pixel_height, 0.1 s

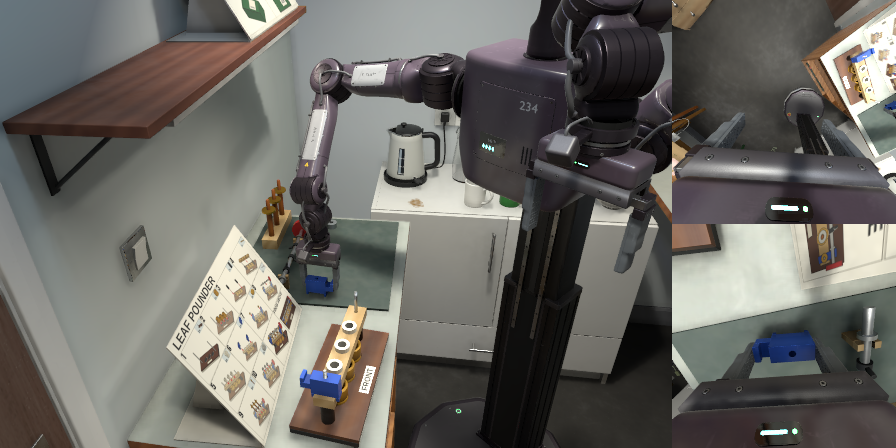R -77 884 1145, 0 100 0, -96 1 27, 78. L 273 355 529, 0 100 0, -62 0 78, 110. Base. Camera 930, -2 52 85, 100 4 0

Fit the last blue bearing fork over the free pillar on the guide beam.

R320280051500500500494 L573238575500500500500 B500500500
